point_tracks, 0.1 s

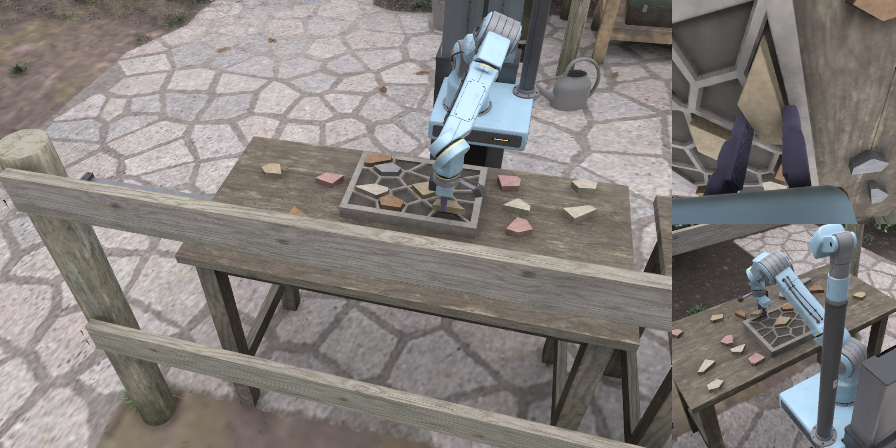R 292 -50 1618, 6 72 69, -29 68 -68, 26. Base. Camera 1184, -6 -72 -69
0: (446.0, 170.1, 1.535)
1: (444.3, 199.0, 1.634)
2: (441.5, 210.2, 1.603)
base: (0.000, 0.000, 0.000)

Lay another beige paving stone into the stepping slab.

0: (445.4, 173.4, 1.544)
1: (443.3, 205.2, 1.634)
2: (442.1, 210.0, 1.621)
